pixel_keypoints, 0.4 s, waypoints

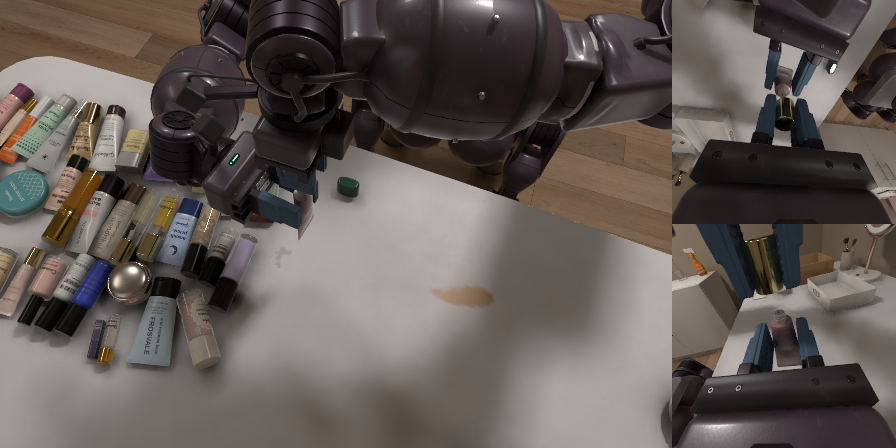R -43 -27 604, 89 41 -21, -46 77 -44, 31. L -34 -58 543, -1 48 88, 35 -82 45, 21. Camera 1423, 2 -48 -88

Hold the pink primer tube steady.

R379407500472443498453487502 L463305508474403504461442509
